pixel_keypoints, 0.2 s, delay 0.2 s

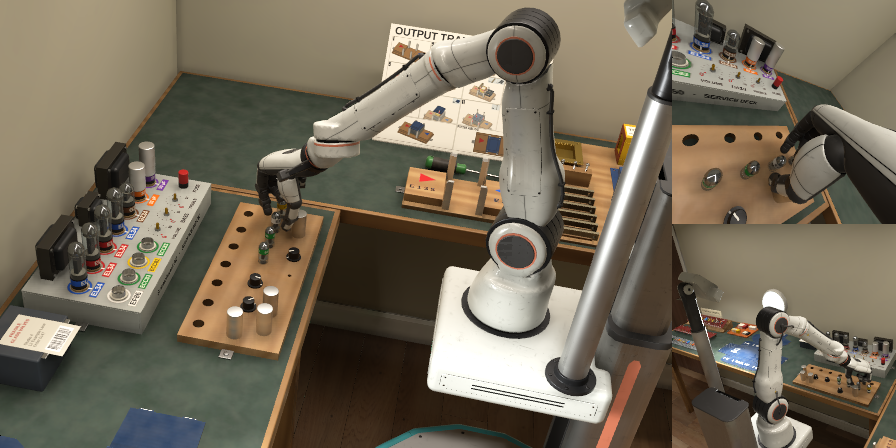R -126 -19 1886, -10 80 60, -64 -51 57, 25, tips 21 34 176, 22 98 178, 9 62 106, -14 57 94, -30 55 84. Base. Camera 1152, 9 -81 -58

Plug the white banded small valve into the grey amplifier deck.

R444416499446492500435478498t500504500i499495500m500500500r500500499l500500500 B500500500
